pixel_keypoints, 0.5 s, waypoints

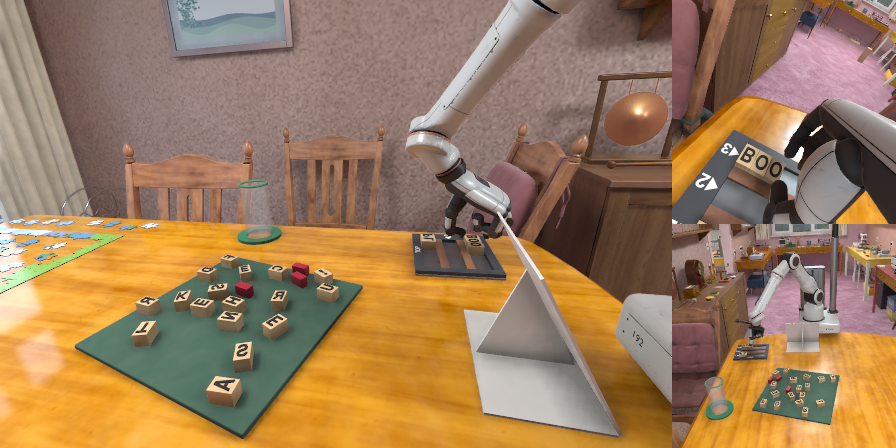R 342 35 811, 5 85 53, 99 4 -16, 21, tips 24 36 155, 24 97 157, 9 61 101, -14 57 88, -31 56 79. Base. Camera 376, -4 -94 -35

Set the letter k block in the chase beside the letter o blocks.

R600451449582521443601518461t500500500i500500500m499501504r500500506l501500505 B500500500
